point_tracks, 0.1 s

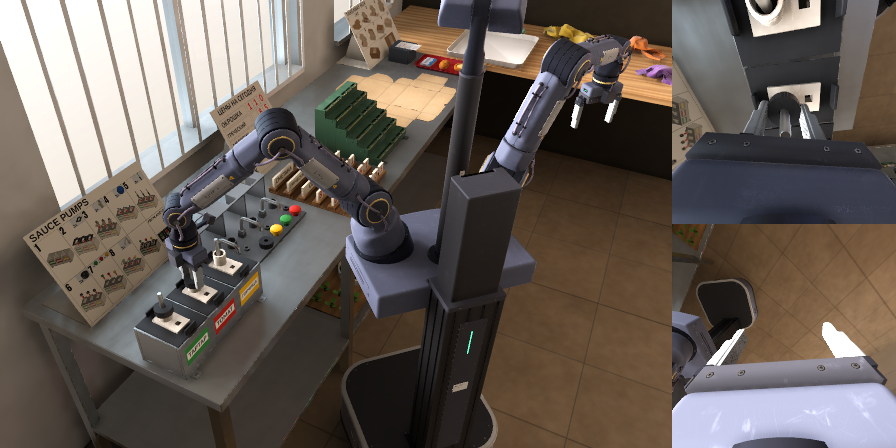R 772 -311 1783, 0 79 62, 95 -19 24, 110. L -374 143 1542, 0 78 62, 76 40 -51, 44. Base. Camera 1232, 0 -79 -62
0: (602.2, 82.5, 1.709)
1: (572.6, 122.8, 1.767)
2: (609.2, 116.6, 1.798)
10: (184.5, 242.9, 1.468)
11: (199.5, 283.6, 1.526)
12: (184.0, 272.6, 1.558)
base: (0.000, 0.000, 0.000)

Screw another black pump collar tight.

0: (602.2, 82.4, 1.708)
1: (572.5, 122.7, 1.767)
2: (609.1, 116.5, 1.798)
10: (184.8, 243.2, 1.469)
11: (201.3, 284.9, 1.524)
12: (183.0, 271.9, 1.563)
